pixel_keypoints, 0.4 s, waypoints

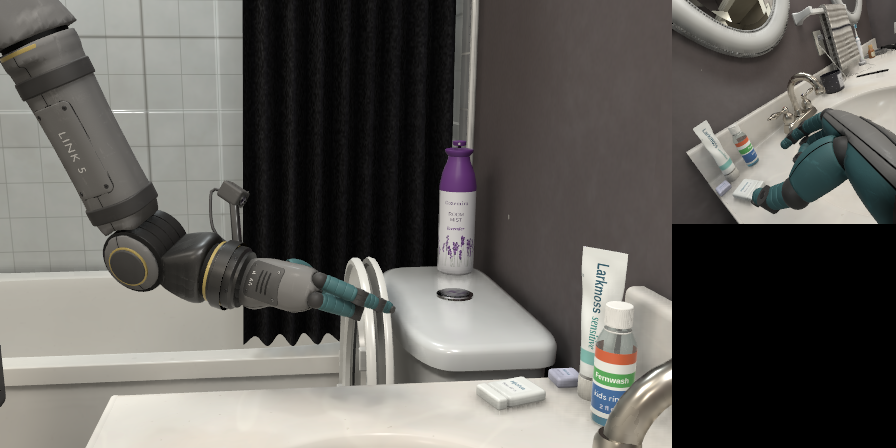R 28 72 651, 86 26 44, 43 10 -90, 35, tips 13 7 105, 13 71 105, 5 37 63. Camera 313, 0 -98 -20

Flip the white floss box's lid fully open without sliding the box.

R496665512586696511618731505t500499500i500500500m500500500
